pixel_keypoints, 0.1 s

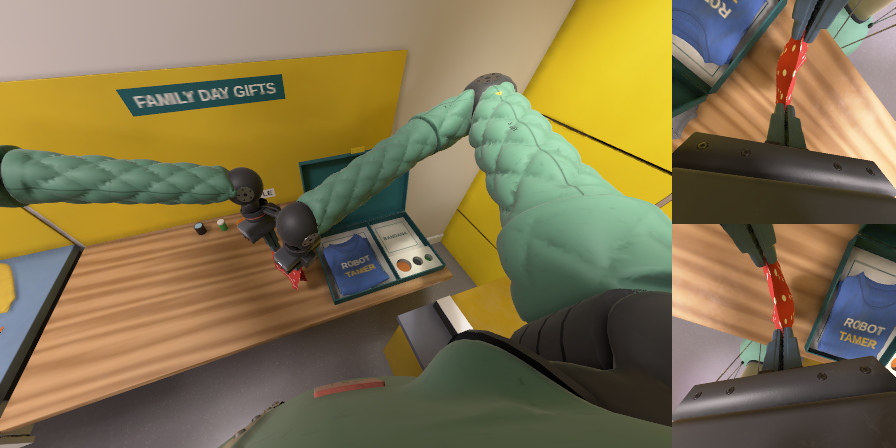R -105 113 618, -15 53 83, 65 -58 49, 3. L -180 65 660, 17 73 66, -64 59 -49, 2. Base. Head -18 48. Camera 724, 0 -66 -75

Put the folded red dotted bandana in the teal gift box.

R475517519468554510475543518 L429480499441531499449521507 B500500500
